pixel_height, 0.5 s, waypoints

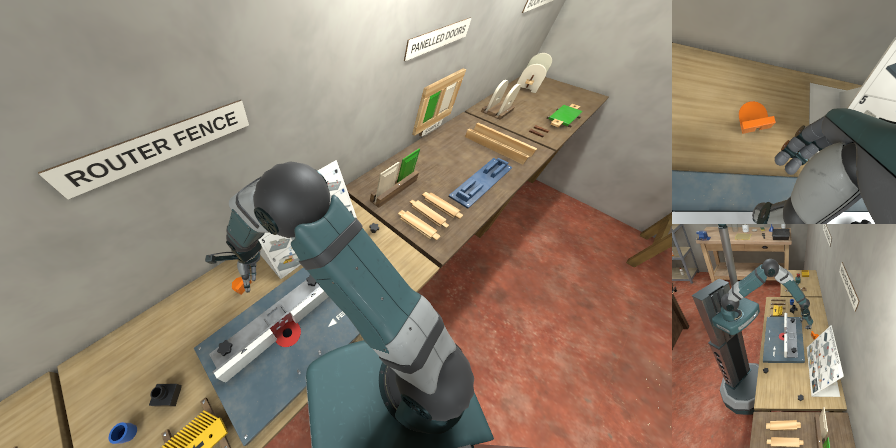R -274 759 372, -4 86 -50, -18 49 85, 44, tips 15 17 124, 21 76 125, 4 76 125. Base. Camera 925, 0 78 62, 100 0 0

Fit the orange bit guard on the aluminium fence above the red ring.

R248281167500500500499t500501500i500500500m500500500 B540503587
